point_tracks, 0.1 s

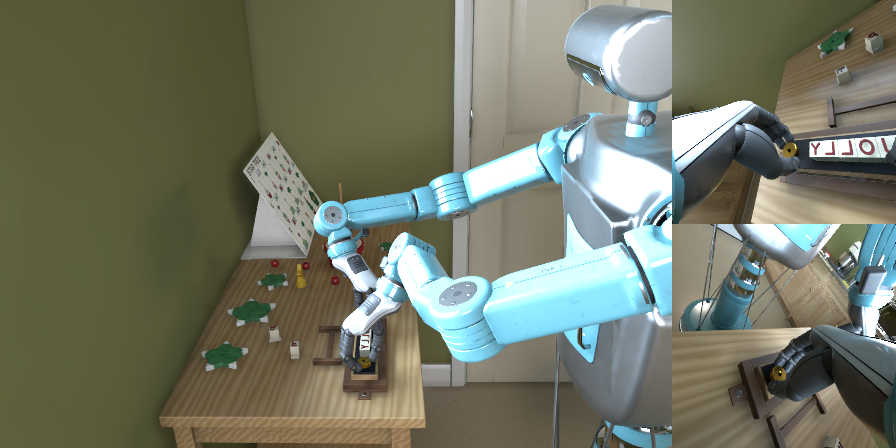R 67 197 1284, 7 92 39, 50 30 -81, 22, tips 15 28 125, 24 65 126, 6 65 126. L 54 258 1136, 6 92 39, 86 -24 44, 22, tips 15 -28 124, 24 -65 125, 6 -65 125. Base. Camera 729, -7 -92 -38
0: (363.2, 264.4, 1.238)
1: (361.0, 310.0, 1.301)
2: (371.5, 318.2, 1.267)
3: (0.015, 0.028, 0.125)
4: (0.024, 0.065, 0.126)
5: (0.006, 0.065, 0.126)
10: (360.2, 303.4, 1.089)
11: (372.5, 354.1, 1.145)
12: (353.7, 361.8, 1.126)
13: (0.015, -0.028, 0.124)
14: (0.024, -0.065, 0.125)
15: (0.006, -0.065, 0.125)
base: (0.000, 0.000, 0.000)

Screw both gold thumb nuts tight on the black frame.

0: (363.1, 264.5, 1.238)
1: (362.9, 311.6, 1.294)
2: (369.4, 316.8, 1.273)
3: (0.016, 0.031, 0.124)
4: (0.024, 0.064, 0.125)
5: (0.006, 0.063, 0.125)
10: (360.1, 303.5, 1.089)
11: (371.7, 354.5, 1.144)
12: (354.4, 361.6, 1.127)
13: (0.015, -0.026, 0.124)
14: (0.024, -0.061, 0.125)
15: (0.006, -0.060, 0.125)
